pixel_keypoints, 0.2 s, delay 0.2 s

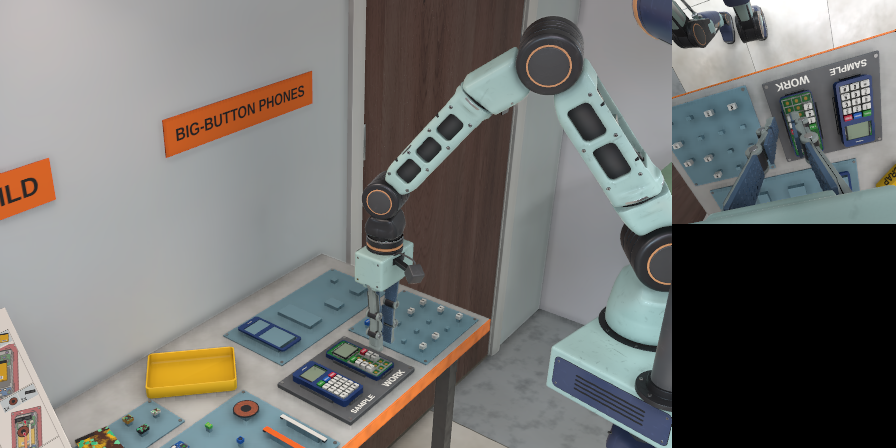R 83 202 1471, 0 90 44, -63 34 -69, 22. Base. Camera 898, 0 -90 -44

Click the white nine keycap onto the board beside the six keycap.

R563545551567620549555634550 B500500500
